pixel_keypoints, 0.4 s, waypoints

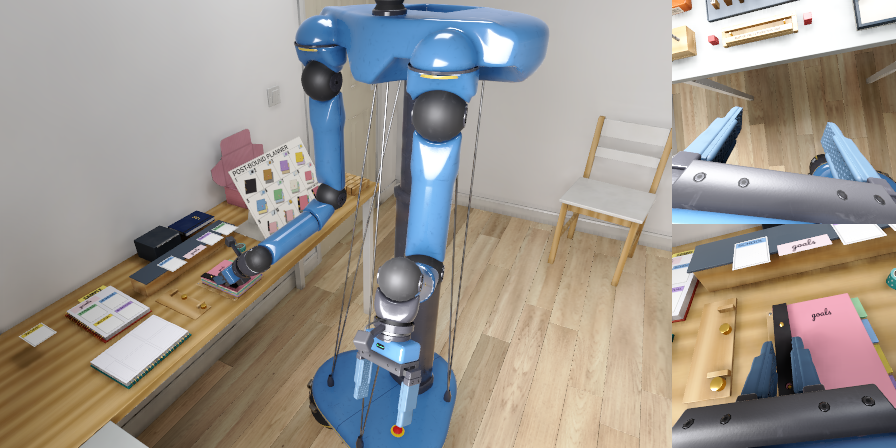R -367 173 1442, -65 32 68, 53 -45 72, 21. L 80 314 786, -13 99 9, -64 -15 75, 94. Base. Camera 919, -4 -86 -51

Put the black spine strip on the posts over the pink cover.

R404567502384584507388579497 L554667500 B500500500
